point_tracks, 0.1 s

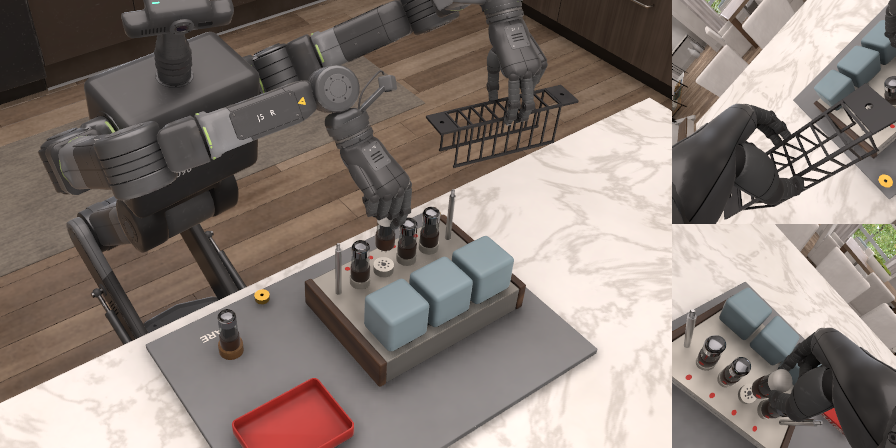R 79 -12 1329, 1 74 68, 69 48 -54, 12, tips 15 28 124, 15 65 125, 7 45 62, -10 43 55, -22 42 51. L 279 -196 1400, 0 74 67, -38 -62 69, 48, tips 16 -15 124, 24 -78 125, 7 -78 125, -10 -43 56, -22 -42 51. Base. Camera 1076, -1 -74 -67
0: (387.6, 155.2, 1.248)
1: (377.7, 210.5, 1.337)
2: (392.4, 220.3, 1.320)
3: (0.015, 0.028, 0.124)
4: (0.015, 0.065, 0.125)
5: (0.007, 0.045, 0.062)
6: (-0.010, 0.043, 0.055)
7: (-0.022, 0.042, 0.051)
10: (513.0, 41.3, 1.319)
11: (492.6, 94.5, 1.423)
12: (513.6, 116.2, 1.376)
13: (0.016, -0.015, 0.124)
14: (0.024, -0.078, 0.125)
15: (0.007, -0.078, 0.125)
16: (-0.010, -0.043, 0.056)
17: (-0.022, -0.042, 0.051)
base: (0.000, 0.000, 0.000)

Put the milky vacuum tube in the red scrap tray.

0: (387.2, 130.5, 1.213)
1: (379.8, 190.8, 1.299)
2: (389.2, 196.9, 1.289)
3: (0.018, 0.043, 0.120)
4: (0.017, 0.052, 0.121)
6: (-0.010, 0.043, 0.056)
7: (-0.022, 0.042, 0.050)
10: (512.8, 40.4, 1.318)
11: (494.6, 96.0, 1.417)
12: (511.1, 112.9, 1.381)
13: (0.018, -0.045, 0.117)
14: (0.023, -0.062, 0.122)
15: (0.006, -0.064, 0.122)
16: (-0.010, -0.042, 0.056)
17: (-0.021, -0.042, 0.051)
